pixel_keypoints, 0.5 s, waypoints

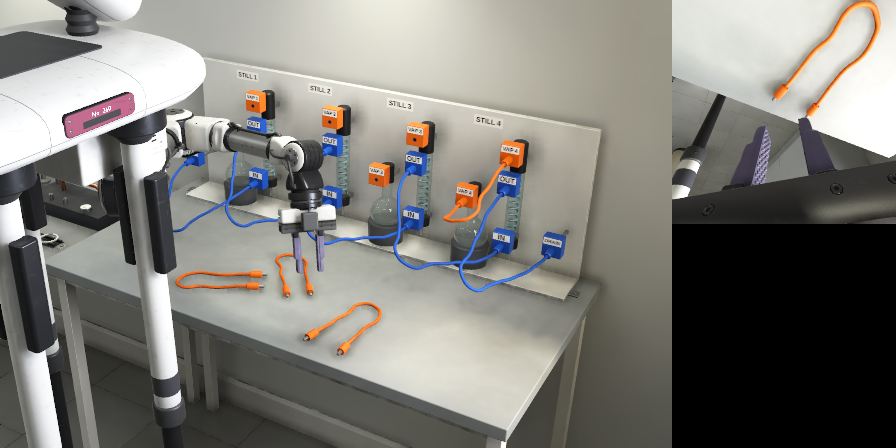R -53 86 1748, 6 99 12, 98 -8 19, 32. Base. Camera 999, 1 -90 -44

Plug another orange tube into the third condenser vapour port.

R483514501463597506485604490
